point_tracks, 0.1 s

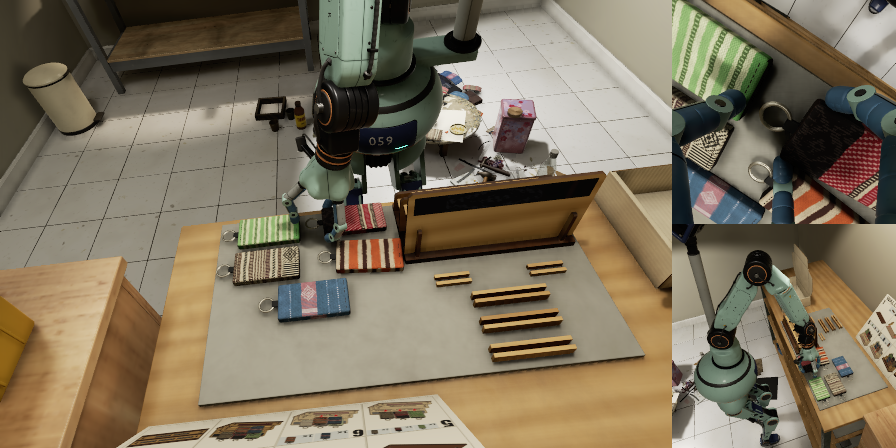R -35 -10 762, -20 65 74, 98 7 20, 70, tips 0 -41 147, 39 21 147, -38 21 147. Base. Camera 612, -8 -64 -76
0: (328.1, 171.3, 0.674)
1: (293.0, 216.2, 0.753)
2: (339.4, 219.7, 0.772)
3: (0.000, -0.041, 0.147)
4: (0.039, 0.021, 0.147)
5: (-0.038, 0.021, 0.147)
base: (0.000, 0.000, 0.000)

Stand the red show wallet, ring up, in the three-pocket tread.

0: (325.2, 167.7, 0.668)
1: (294.0, 214.4, 0.750)
2: (339.7, 216.2, 0.765)
3: (0.000, -0.042, 0.147)
4: (0.035, 0.021, 0.147)
5: (-0.036, 0.023, 0.147)
